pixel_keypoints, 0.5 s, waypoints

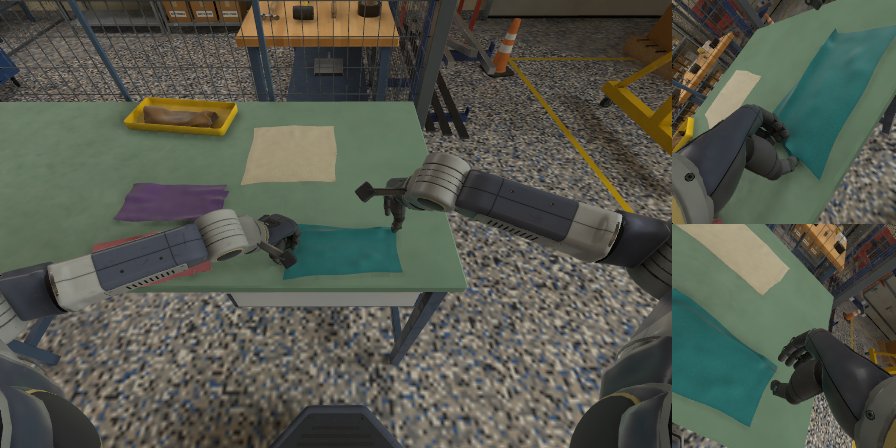R 125 -12 658, 0 64 77, -7 -76 64, 32, tips 15 23 124, 21 70 125, 4 70 125, -12 71 121, -28 72 109. L -114 65 694, 1 59 80, -45 72 -53, 32, tips 15 -23 124, 21 -70 125, 4 -70 125, -13 -70 122, -28 -72 110. Base. Head 0 52. Camera 1454, 0 -61 -79

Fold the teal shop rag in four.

R565429501558502504553479497t500500500i500501500m500500500r500500500l500499500 L443492511439566487461512531t501530498i500478500m499471498r500482500l501482499 B500500500
